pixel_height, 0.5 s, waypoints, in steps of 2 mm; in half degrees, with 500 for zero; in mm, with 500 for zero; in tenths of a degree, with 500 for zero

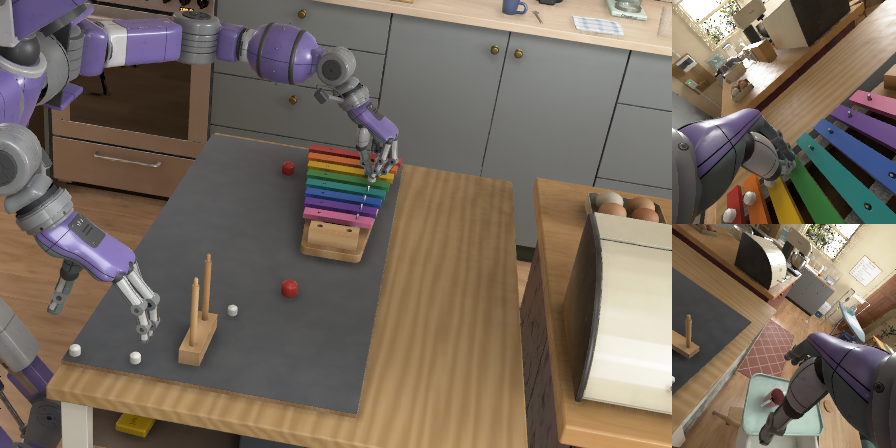R -204 670 950, 0 100 0, 99 0 -14, 96, tips 15 -12 123, 21 106 124, 4 106 125, -13 107 122. L 169 811 1740, 2 100 -1, -94 2 34, 0, tips 15 -40 124, 24 -52 125, 7 -58 125, -10 -41 66. Base. Camera 1767, 6 48 88, 99 -12 0

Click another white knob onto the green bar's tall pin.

R103313549500500500500 L371171476502500502500t501495498i499504498m500505498r500500498 B500500500
